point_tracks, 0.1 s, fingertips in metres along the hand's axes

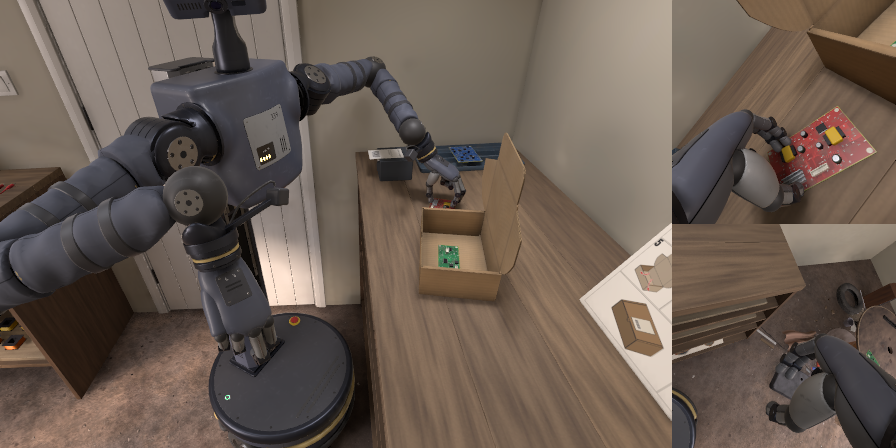R -122 160 543, -12 66 74, 55 67 -50, 37, tips 15 21 125, 24 72 125, 6 73 125, -10 40 66, -21 39 60. L 315 -70 1093, 5 83 55, -93 -16 34, 48, tips 15 -15 124, 24 -78 126, 7 -78 125, -10 -42 56, -22 -42 51. Base. Camera 1439, -5 -83 -55
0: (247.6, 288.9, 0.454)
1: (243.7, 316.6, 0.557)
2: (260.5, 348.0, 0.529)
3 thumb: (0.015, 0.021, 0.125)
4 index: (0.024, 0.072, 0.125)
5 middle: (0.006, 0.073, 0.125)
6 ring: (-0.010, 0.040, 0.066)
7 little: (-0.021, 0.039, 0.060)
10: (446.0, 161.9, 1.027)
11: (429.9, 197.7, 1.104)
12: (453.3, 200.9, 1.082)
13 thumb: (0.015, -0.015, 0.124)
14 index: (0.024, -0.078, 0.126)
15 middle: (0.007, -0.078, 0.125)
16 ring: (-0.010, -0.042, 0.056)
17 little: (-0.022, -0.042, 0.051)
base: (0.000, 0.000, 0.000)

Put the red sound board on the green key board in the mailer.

0: (247.3, 289.2, 0.454)
1: (243.4, 316.7, 0.557)
2: (260.4, 348.4, 0.528)
3 thumb: (0.015, 0.020, 0.124)
4 index: (0.024, 0.073, 0.125)
10: (446.3, 159.2, 1.023)
11: (432.7, 195.8, 1.098)
12: (451.0, 198.2, 1.080)
13 thumb: (0.016, -0.033, 0.121)
14 index: (0.023, -0.069, 0.124)
15 middle: (0.006, -0.070, 0.124)
16 ring: (-0.010, -0.044, 0.055)
17 little: (-0.021, -0.042, 0.051)
